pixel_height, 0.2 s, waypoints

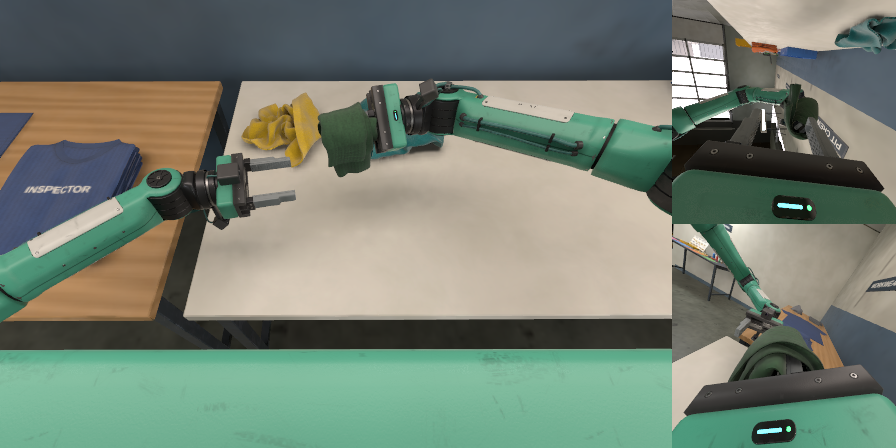R -2 396 455, -97 0 -23, -18 -60 78, 7. L -91 458 390, 98 1 18, -18 -6 98, 66. Base. Head 0 57. Camera 664, 0 84 54, 100 0 0

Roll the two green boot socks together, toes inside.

R334127268510500503499 L288179200494494498500
